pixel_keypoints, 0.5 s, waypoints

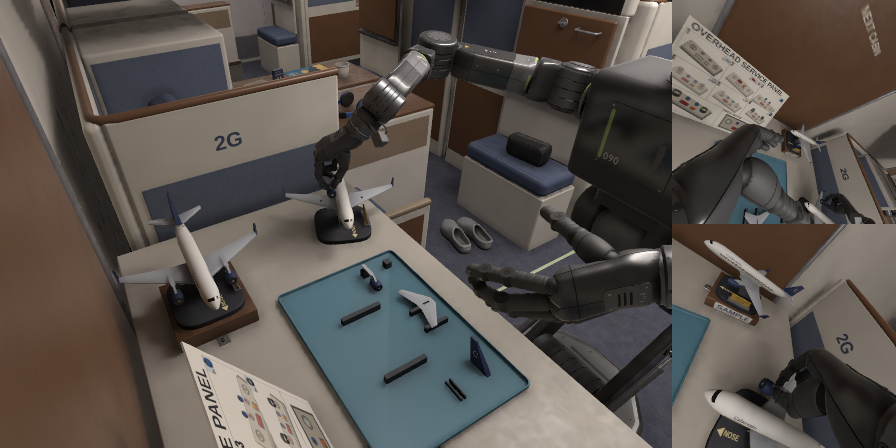R -9 -95 1006, -2 73 69, -100 3 -6, 0, tips 20 44 123, 22 60 124, 6 40 64, -11 48 117, -20 38 54. L 205 23 501, -47 -38 80, 79 -59 18, 96, tips 15 12 123, 21 -106 124, 4 -106 125, -13 -107 122, -28 -104 102. Base. Camera 694, -3 -80 -60

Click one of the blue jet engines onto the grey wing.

R480381558485446549478445551t502511496i499488496m500500501r500500500l500500500 L778608500711484500639575500t500500500 B500500500
